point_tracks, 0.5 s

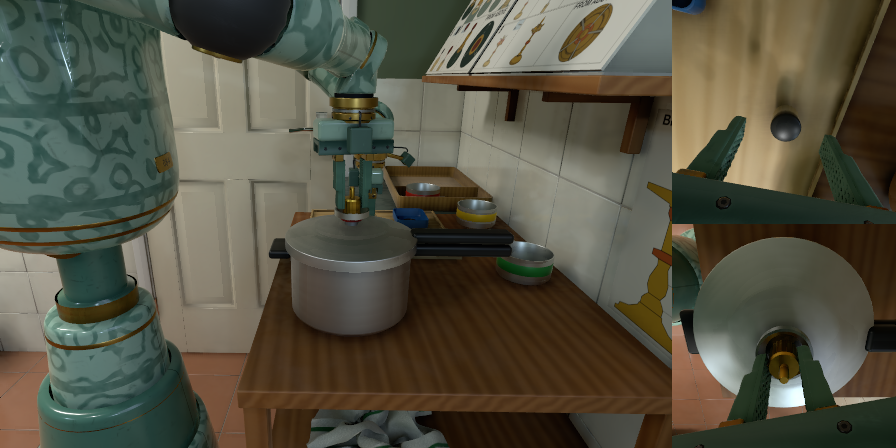R 25 -38 642, -1 95 32, 98 -7 21, 26. L 71 -11 930, -2 94 33, 0 33 -94, 70. Base. Camera 1207, 1 -94 -33
0: (352.4, 118.6, 0.604)
1: (336.4, 199.4, 0.638)
2: (365.2, 197.8, 0.647)
10: (369.1, 164.8, 0.890)
11: (368.2, 224.8, 0.888)
12: (365.4, 211.8, 0.973)
base: (0.000, 0.000, 0.000)

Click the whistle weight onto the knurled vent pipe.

0: (351.3, 119.1, 0.603)
1: (345.7, 197.8, 0.649)
2: (354.3, 200.6, 0.634)
10: (368.9, 164.6, 0.890)
11: (368.0, 224.7, 0.887)
12: (365.3, 211.6, 0.972)
